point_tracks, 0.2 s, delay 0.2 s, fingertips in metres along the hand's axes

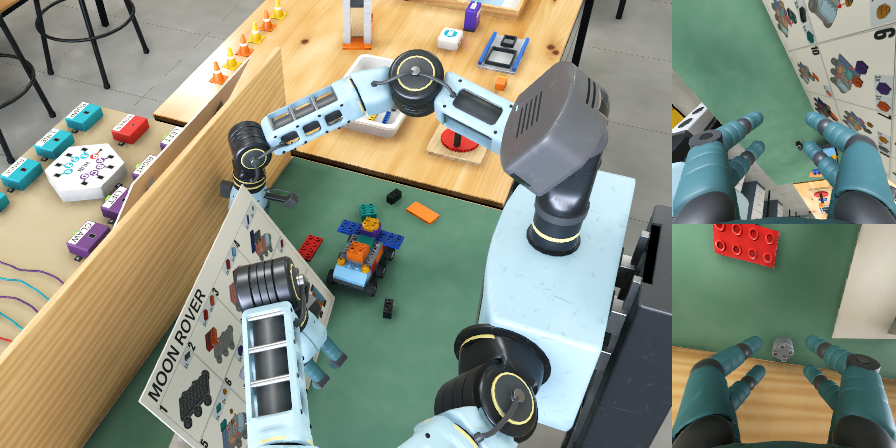R -169 20 1416, -9 70 71, -19 69 -70, 44, tips 18 -30 131, 19 30 131, -19 30 131, -19 -29 131. L -37 196 1051, 20 54 82, -75 -46 48, 43, tips 19 30 131, 19 -29 131, -19 -30 131, -19 30 131. Base. Camera 1973, -3 -71 -71
0: (248.2, 187.9, 1.330)
1: (252.2, 221.7, 1.438)
2: (243.2, 244.8, 1.393)
3 thumb: (0.018, -0.030, 0.131)
4 index: (0.019, 0.030, 0.131)
5 middle: (-0.019, 0.030, 0.131)
6 ring: (-0.019, -0.029, 0.131)
10: (288.3, 323.3, 0.953)
11: (293.2, 347.4, 1.066)
12: (325.2, 371.4, 1.035)
13 thumb: (0.019, 0.030, 0.131)
14 index: (0.019, -0.029, 0.131)
15 middle: (-0.019, -0.030, 0.131)
16 ring: (-0.019, 0.030, 0.131)
base: (0.000, 0.000, 0.000)

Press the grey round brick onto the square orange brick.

0: (246.4, 194.5, 1.339)
1: (251.4, 227.0, 1.448)
2: (241.1, 250.2, 1.404)
6 ring: (-0.019, -0.030, 0.131)
10: (289.3, 323.0, 0.952)
11: (294.1, 346.9, 1.066)
12: (326.3, 371.1, 1.035)
15 middle: (-0.019, -0.029, 0.131)
16 ring: (-0.019, 0.031, 0.131)
